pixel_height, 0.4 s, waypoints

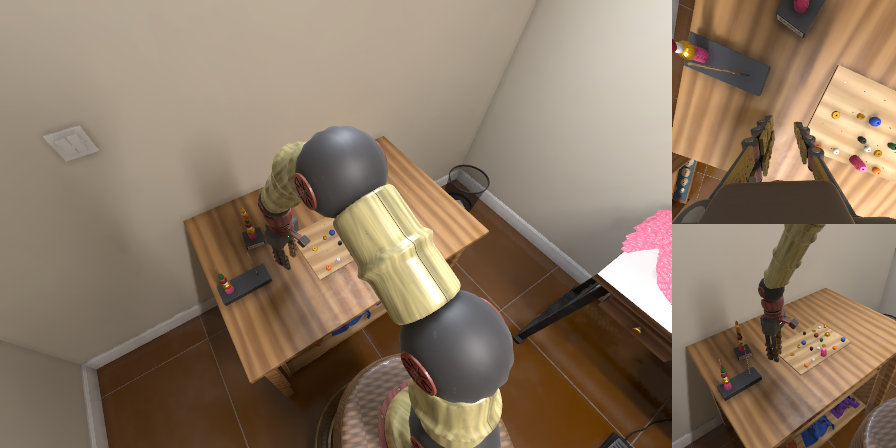R -150 854 480, -1 100 -1, 53 1 85, 33. Base. Camera 977, 0 81 58, 100 0 0

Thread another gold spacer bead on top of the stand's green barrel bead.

R312241063502473500500 B500500500
